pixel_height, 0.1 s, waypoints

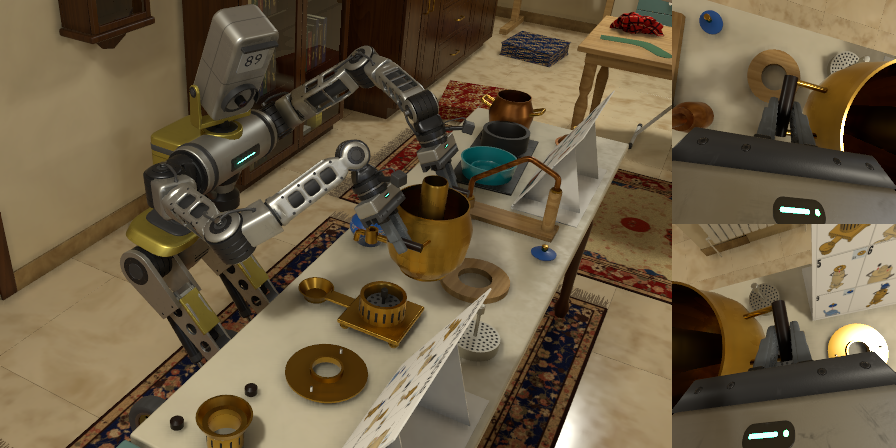R 180 810 1251, 54 79 -30, -48 0 -88, 18. L 310 810 1488, 41 89 -22, -48 1 -88, 18. Base. Camera 1056, 3 52 85, 100 -5 0

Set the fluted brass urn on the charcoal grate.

R370251252500500501483 L424195253499500499482 B500500500
